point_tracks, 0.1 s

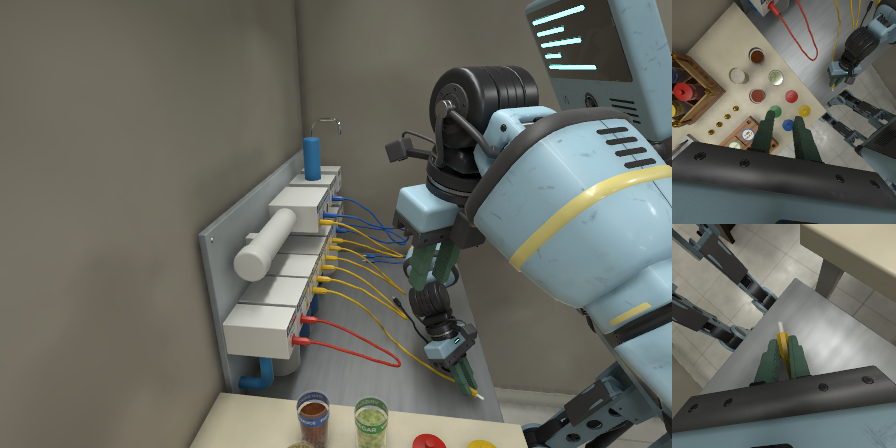R 290 356 823, 40 92 -5, -74 29 -61, 14. L 115 62 461, -8 81 58, 90 -19 39, 26. Base. Camera 693, -3 -92 -38
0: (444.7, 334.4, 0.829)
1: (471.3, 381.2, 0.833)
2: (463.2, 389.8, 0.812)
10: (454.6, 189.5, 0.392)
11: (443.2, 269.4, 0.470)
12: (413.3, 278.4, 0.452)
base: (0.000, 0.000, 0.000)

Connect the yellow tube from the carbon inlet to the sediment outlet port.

0: (441.8, 317.1, 0.828)
1: (464.3, 368.7, 0.820)
2: (457.7, 372.6, 0.810)
10: (454.8, 188.8, 0.392)
11: (443.3, 268.9, 0.470)
12: (413.4, 277.9, 0.452)
